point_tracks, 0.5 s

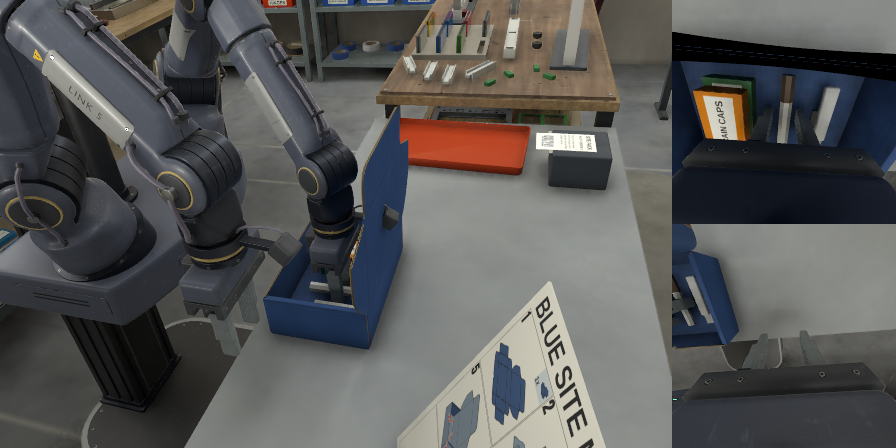R -118 131 669, 9 82 57, -30 57 -77, 44. L 9 105 903, 10 82 57, -30 57 -77, 32. Base. Camera 618, -9 -82 -57
0: (219.2, 252.1, 0.601)
1: (250.7, 310.4, 0.694)
2: (228.1, 347.7, 0.644)
10: (333.2, 227.6, 0.835)
11: (335.7, 296.4, 0.883)
12: (344.8, 276.0, 0.923)
base: (0.000, 0.000, 0.000)

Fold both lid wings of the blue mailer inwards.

0: (219.2, 251.9, 0.601)
1: (250.6, 310.4, 0.694)
2: (228.1, 347.6, 0.644)
10: (328.5, 189.9, 0.798)
11: (331.4, 264.0, 0.846)
12: (341.1, 244.1, 0.885)
